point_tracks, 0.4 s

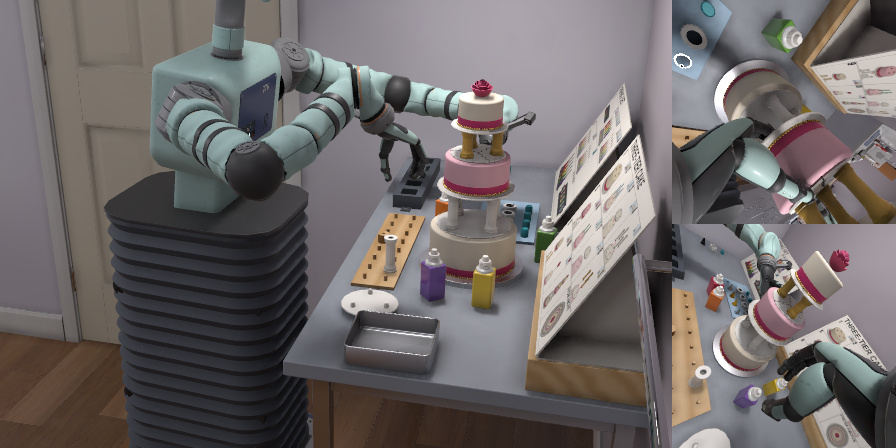R 123 -94 1666, 0 92 38, 96 -11 27, 36, tips 13 15 104, 18 64 105, 4 65 105. L 313 -132 1844, -37 11 -92, 9 -98 -15, 68, tips 13 -2 106, 18 -82 105, 3 -83 105. Base. Camera 813, 0 -92 -39
0: (401.6, 112.1, 1.620)
1: (385.8, 174.9, 1.658)
2: (413.7, 172.0, 1.674)
3: (0.013, 0.015, 0.104)
4: (0.018, 0.064, 0.105)
5: (0.004, 0.065, 0.105)
10: (495.1, 157.8, 1.954)
11: (486.2, 139.2, 1.837)
12: (481.2, 180.8, 1.850)
13: (0.013, -0.002, 0.106)
14: (0.018, -0.082, 0.105)
15: (0.003, -0.083, 0.105)
base: (0.000, 0.000, 0.000)

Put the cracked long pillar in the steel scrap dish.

0: (400.9, 111.8, 1.620)
1: (385.2, 174.8, 1.658)
2: (413.1, 171.8, 1.674)
3: (0.012, 0.015, 0.104)
10: (494.8, 155.8, 1.952)
11: (485.6, 139.6, 1.836)
12: (481.4, 174.3, 1.846)
13: (0.013, -0.026, 0.106)
14: (0.017, -0.058, 0.105)
15: (0.003, -0.068, 0.105)
